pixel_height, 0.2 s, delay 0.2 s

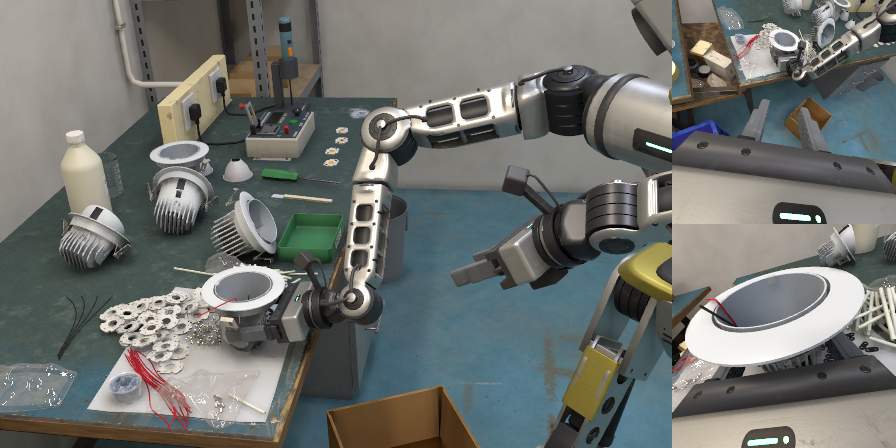R -200 750 1111, -95 23 23, 23 0 97, 92. L 140 513 843, -62 57 54, 66 0 75, 40. Camera 796, -3 46 89, 100 6 0

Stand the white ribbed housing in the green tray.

R242308063500500500490 L473266284
